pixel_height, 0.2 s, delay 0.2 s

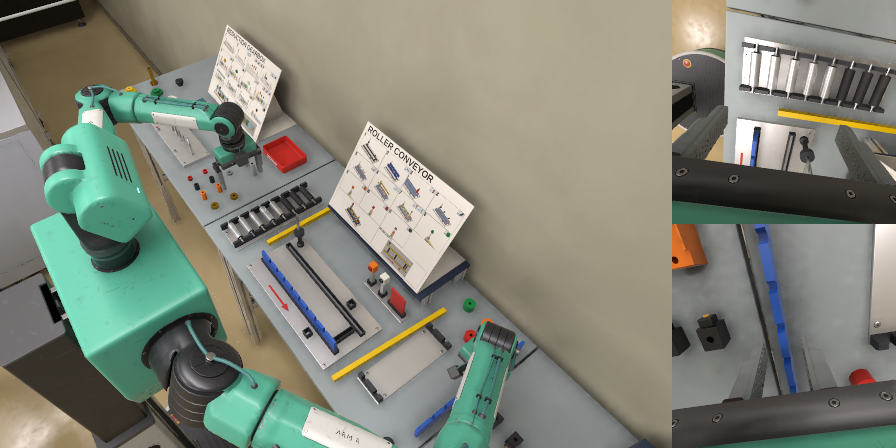R 326 1146 448, 0 100 -1, -59 1 81, 36. L -293 978 999, 0 100 1, 81 -1 58, 110. Base. Camera 1217, -1 77 64, 100 1 0

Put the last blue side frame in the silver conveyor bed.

R471384039500500500500 L241175239 B500500500
